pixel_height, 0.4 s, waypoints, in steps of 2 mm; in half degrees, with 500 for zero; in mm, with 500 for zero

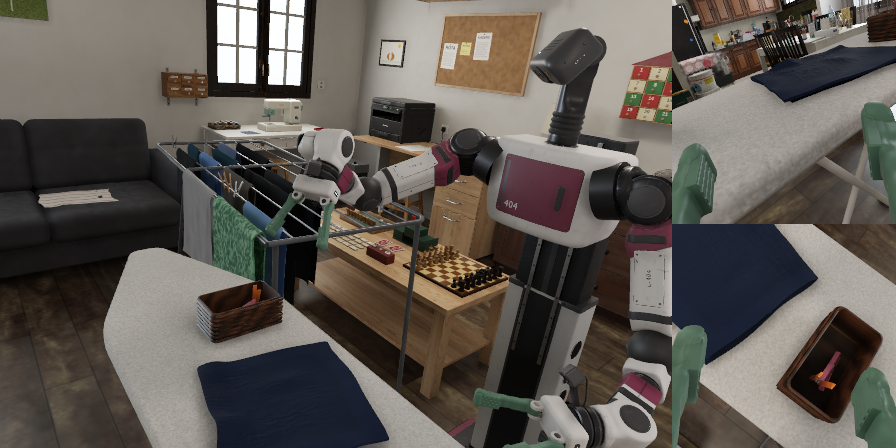R -49 331 824, -30 76 -58, -89 0 46, 100. L 283 499 545, -100 0 -6, -6 0 100, 100. Camera 1413, 3 34 94, 100 -8 0

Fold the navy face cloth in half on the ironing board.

done
